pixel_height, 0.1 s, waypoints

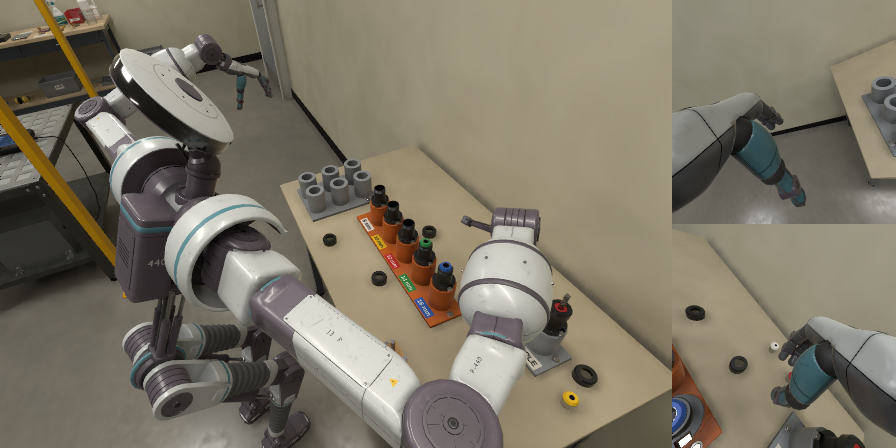R 372 755 631, -1 100 1, 67 0 75, 51, tips 21 22 153, 34 94 154, 9 94 154. L -395 586 1423, 0 100 0, -75 0 -66, 119, tips 22 14 152, 30 -130 154, 6 -130 154. Camera 916, -7 68 73, 99 10 0

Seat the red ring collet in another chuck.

R536268103499544499499t500500500i500500500m500500500 L254098330
